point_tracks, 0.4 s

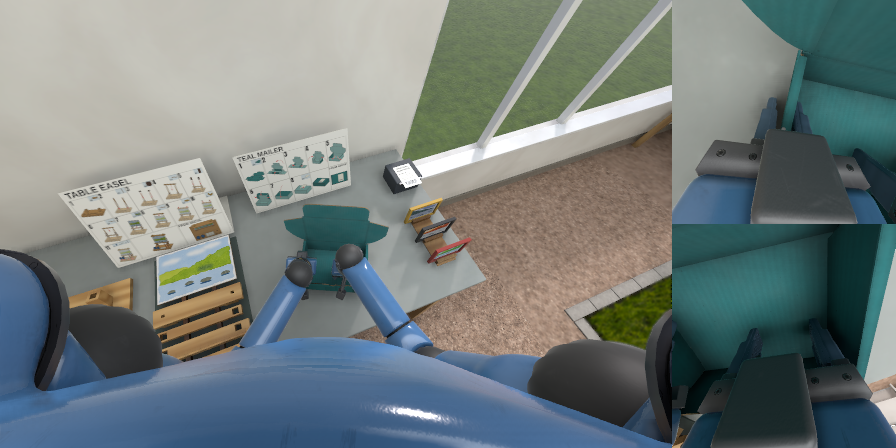R 37 182 904, 0 40 91, 100 6 -3, 69. L -120 130 924, -8 -5 100, 99 7 8, 22. Base. Camera 888, 0 -51 -86
0: (346.7, 266.0, 0.794)
1: (332.9, 273.7, 0.905)
2: (358.0, 275.4, 0.902)
10: (300.0, 266.1, 0.805)
11: (307.8, 259.3, 0.926)
12: (296.0, 258.7, 0.922)
base: (0.000, 0.000, 0.000)

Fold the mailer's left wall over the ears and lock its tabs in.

0: (355.3, 255.9, 0.723)
1: (343.5, 267.1, 0.832)
2: (361.8, 266.3, 0.833)
10: (297.3, 264.0, 0.792)
11: (309.2, 258.4, 0.913)
12: (294.5, 257.4, 0.912)
